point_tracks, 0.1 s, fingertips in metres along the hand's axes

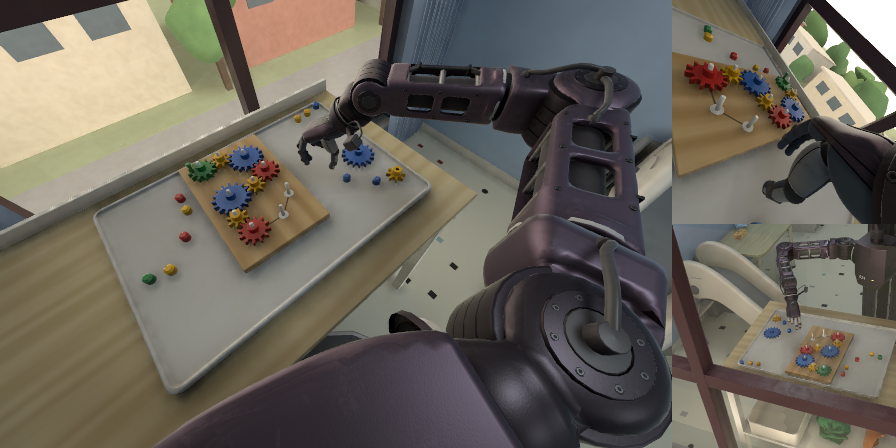R -36 -137 553, 0 52 86, -94 -29 18, 43, tips 13 11 104, 20 67 106, 5 67 105, -8 34 55, -18 33 50. Base. Camera 493, 0 -52 -86
0: (314.7, 111.8, 0.450)
1: (332.0, 164.1, 0.547)
2: (305.5, 157.2, 0.558)
3 thumb: (0.013, 0.011, 0.104)
4 index: (0.020, 0.067, 0.106)
5 middle: (0.005, 0.067, 0.105)
6 ring: (-0.008, 0.034, 0.055)
7 little: (-0.018, 0.033, 0.050)
base: (0.000, 0.000, 0.000)

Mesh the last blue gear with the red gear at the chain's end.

0: (334.7, 100.5, 0.471)
1: (346.9, 154.4, 0.566)
2: (323.2, 144.9, 0.582)
4 index: (0.020, 0.067, 0.105)
6 ring: (-0.009, 0.034, 0.055)
